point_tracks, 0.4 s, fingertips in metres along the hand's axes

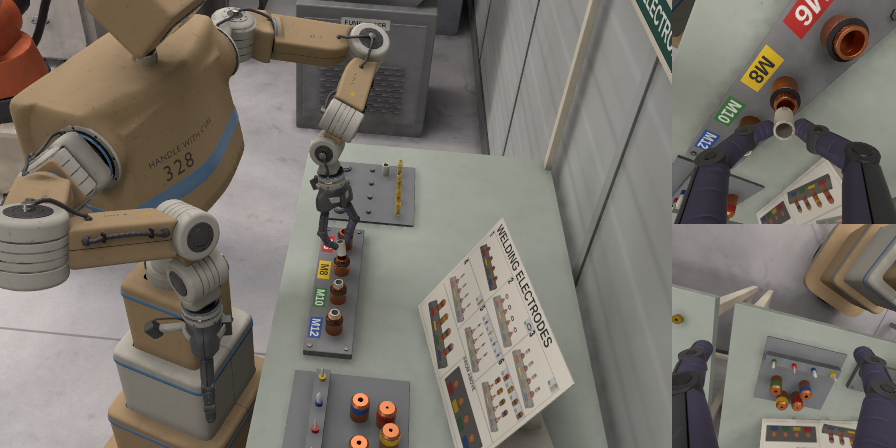R -202 244 1180, -3 75 66, -12 -66 74, 126, tips 0 -74 146, 0 74 147. L 10 40 1672, 12 87 49, 80 -38 47, 15, tips 0 16 145, 0 -15 146. Base. Camera 1245, 4 -75 -66
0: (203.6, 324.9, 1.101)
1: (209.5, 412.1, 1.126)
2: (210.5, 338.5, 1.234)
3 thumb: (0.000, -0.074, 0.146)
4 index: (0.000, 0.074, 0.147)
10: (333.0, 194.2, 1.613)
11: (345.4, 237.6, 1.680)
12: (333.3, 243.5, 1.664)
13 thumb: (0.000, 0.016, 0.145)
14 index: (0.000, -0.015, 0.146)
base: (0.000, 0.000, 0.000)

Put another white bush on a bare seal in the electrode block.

0: (203.7, 324.9, 1.101)
1: (209.5, 412.1, 1.126)
2: (210.6, 338.5, 1.234)
10: (333.0, 195.0, 1.615)
11: (342.9, 239.6, 1.678)
12: (335.8, 243.0, 1.668)
13 thumb: (0.000, 0.009, 0.142)
14 index: (0.000, -0.005, 0.141)
